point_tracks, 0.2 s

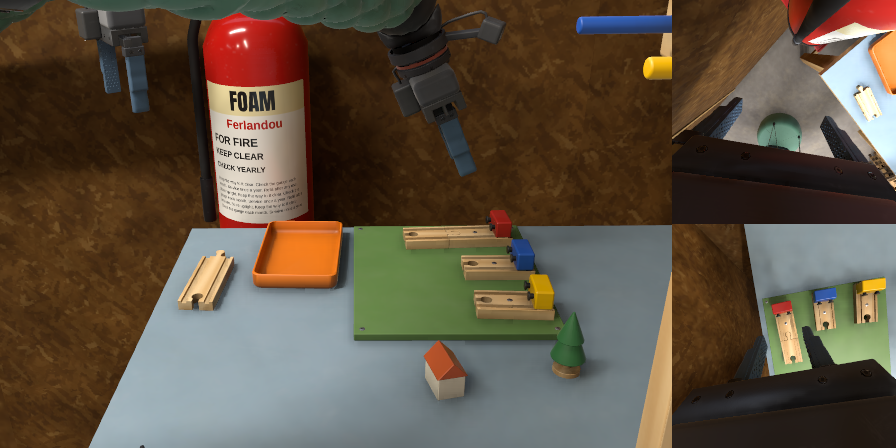R 152 -84 880, 41 82 40, 4 43 -90, 50. L -285 -178 974, 2 90 43, 54 35 -77, 110. Camera 427, -2 -90 -43
0: (424.5, 65.5, 0.832)
1: (454.0, 145.3, 0.912)
2: (465.1, 164.7, 0.848)
10: (111.3, -0.1, 0.923)
11: (140.3, 102.5, 0.924)
12: (110.3, 82.2, 1.024)

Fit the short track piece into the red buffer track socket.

done
